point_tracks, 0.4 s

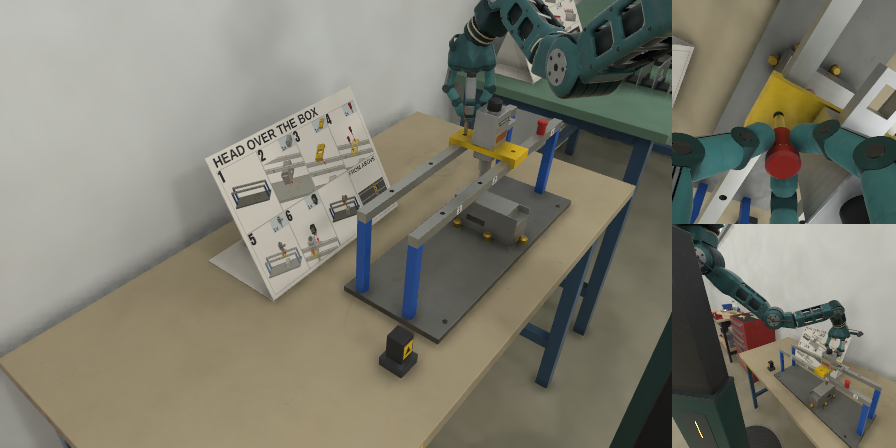R 273 -231 1222, 6 84 54, 76 31 -57, 14, tips 0 -16 152, 12 7 152, -14 8 152. Base. Camera 807, 0 -81 -59
0: (471.3, 52.5, 1.157)
1: (460.5, 108.8, 1.232)
2: (475.2, 112.2, 1.212)
3: (0.000, -0.016, 0.152)
4: (0.012, 0.007, 0.152)
5: (-0.014, 0.008, 0.152)
base: (0.000, 0.000, 0.000)

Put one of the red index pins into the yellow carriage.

0: (471.0, 58.2, 1.163)
1: (463.3, 114.6, 1.234)
2: (471.9, 116.6, 1.222)
3: (-0.001, 0.000, 0.143)
4: (-0.007, -0.005, 0.140)
5: (0.004, -0.008, 0.139)
